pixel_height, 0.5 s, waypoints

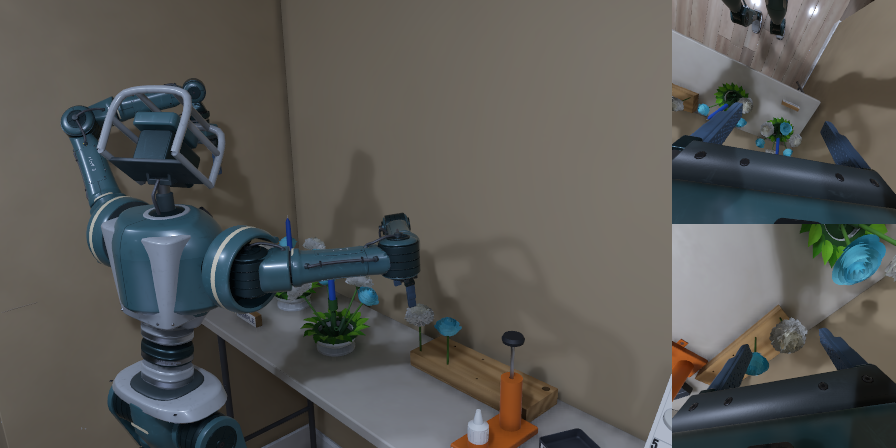R 143 792 1685, 10 97 20, -27 -17 95, 94. L -388 462 1836, 0 100 0, -78 0 63, 110. Base. Camera 1037, -2 33 94, 100 5 0

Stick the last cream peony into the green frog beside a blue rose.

R408298209482522491500 L202166575 B500500500
